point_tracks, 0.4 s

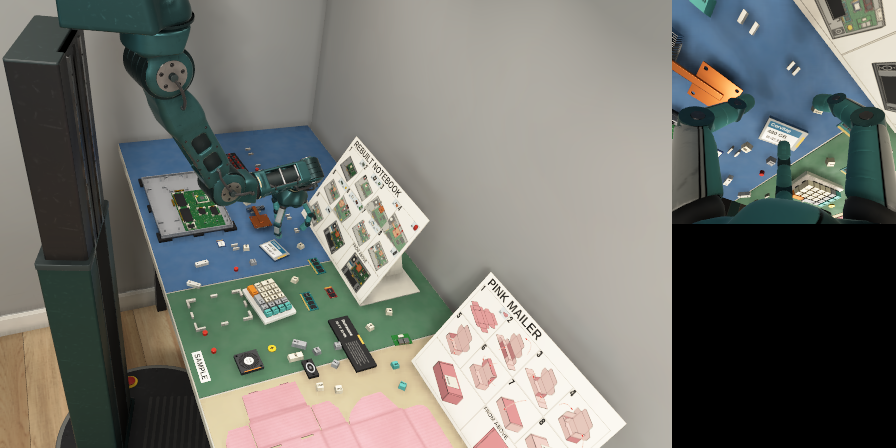R -144 4 1749, -14 78 61, 60 56 -58, 77, tips 0 -47 153, 40 23 152, -40 23 152. Base. Camera 1139, 14 -78 -61
0: (289.6, 190.8, 1.676)
1: (276.7, 215.2, 1.777)
2: (294.9, 233.7, 1.720)
3: (0.000, -0.047, 0.153)
4: (0.040, 0.023, 0.152)
5: (-0.040, 0.023, 0.152)
base: (0.000, 0.000, 0.000)

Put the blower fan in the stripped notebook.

0: (289.4, 190.7, 1.676)
1: (276.7, 215.1, 1.777)
2: (294.8, 233.6, 1.720)
3: (0.000, -0.048, 0.152)
base: (-0.028, 0.003, -0.251)
